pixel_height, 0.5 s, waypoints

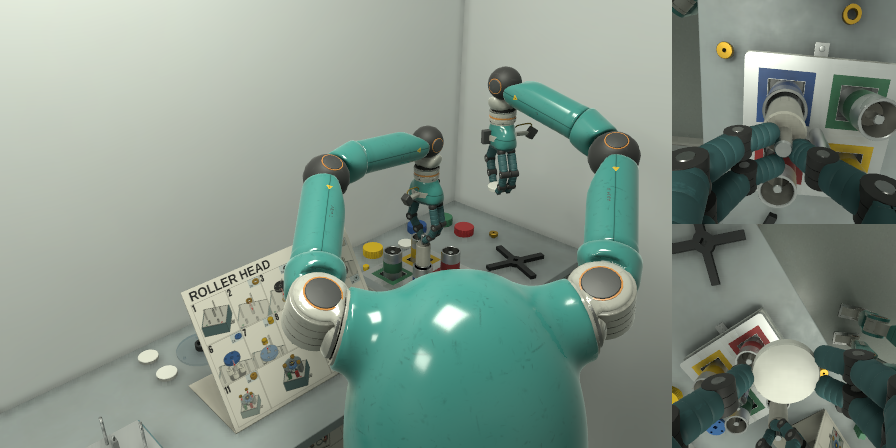R 354 649 1425, 1 100 -2, 21 -3 -98, 40, tips 0 -29 145, 12 28 146, -12 28 146. L 185 771 1409, 0 100 -3, -68 2 73, 3, tips 0 11 145, 12 -11 147, -12 -6 145. Base. Camera 979, -2 46 89, 100 4 0

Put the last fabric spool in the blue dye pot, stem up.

R497182330500500500485t500510497i500492498m500491498 L423252159500500500497t500496498i500507497m500499500 B500500500
